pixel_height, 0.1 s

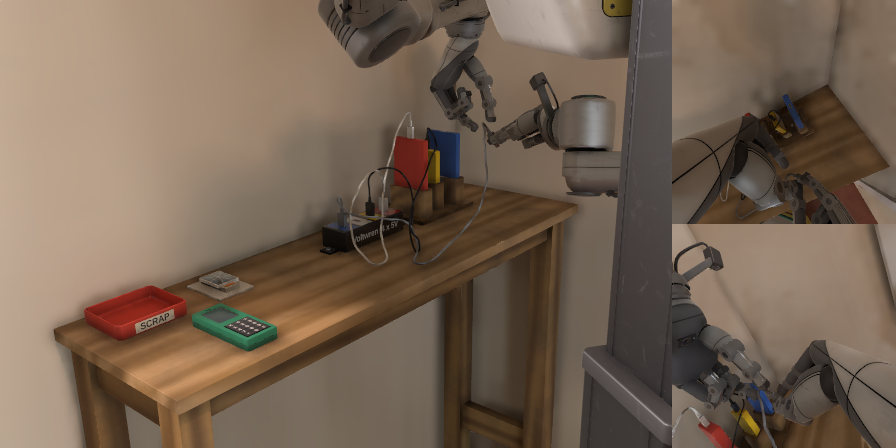R 269 293 1326, -70 43 57, 58 -12 81, 0, tips 17 42 134, 17 61 136, 7 49 68, -11 46 61. L 239 263 1338, 45 86 -25, 69 -51 -52, 10, tips 16 -32 134, 17 -69 135, 7 -47 81, -11 -43 71. Base. Camera 449, -1 31 95, 100 4 0

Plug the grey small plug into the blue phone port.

R498136156t500506499i501492498m500500500r500500500 L484124175499498506500t501500500i500500500m500500500r500500499 B500500500
